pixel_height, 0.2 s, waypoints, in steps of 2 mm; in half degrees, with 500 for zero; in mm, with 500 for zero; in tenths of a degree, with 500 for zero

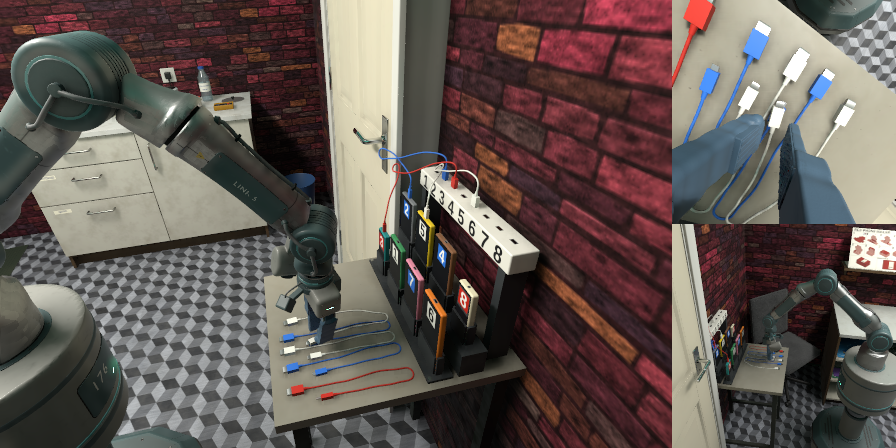R -73 584 557, -7 99 13, -44 -15 88, 21. Base. Camera 1360, -3 52 85, 100 6 0

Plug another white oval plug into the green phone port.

R316326387500501500500 B500500500
